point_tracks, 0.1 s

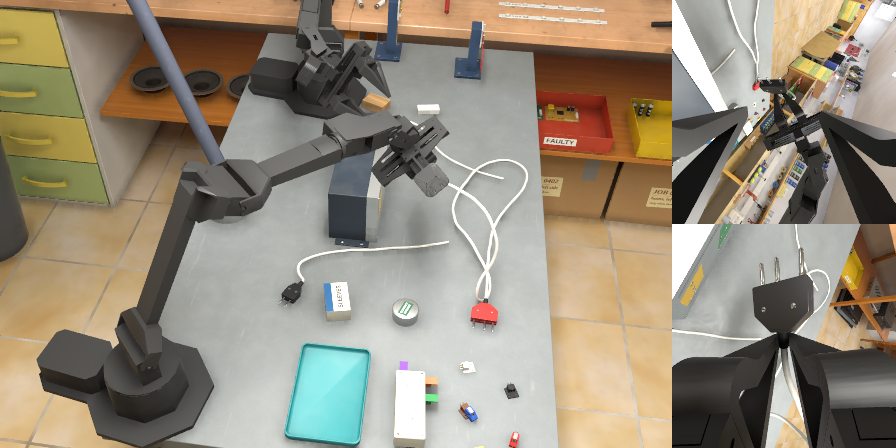R 170 -103 1425, 42 29 86, 76 -63 -16, 8. L 77 -230 1465, 67 71 -20, 49 -63 -59, 66. Camera 1107, -1 -72 -69
0: (402.8, 144.6, 1.322)
1: (419.0, 173.2, 1.427)
2: (430.5, 163.6, 1.423)
10: (333.1, 63.6, 1.490)
11: (386.3, 88.6, 1.440)
12: (363.2, 120.6, 1.491)

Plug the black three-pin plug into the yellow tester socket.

0: (406.9, 150.9, 1.323)
1: (423.1, 174.9, 1.431)
2: (432.3, 166.3, 1.427)
10: (331.6, 56.8, 1.499)
11: (383.8, 82.0, 1.449)
12: (361.1, 113.6, 1.501)
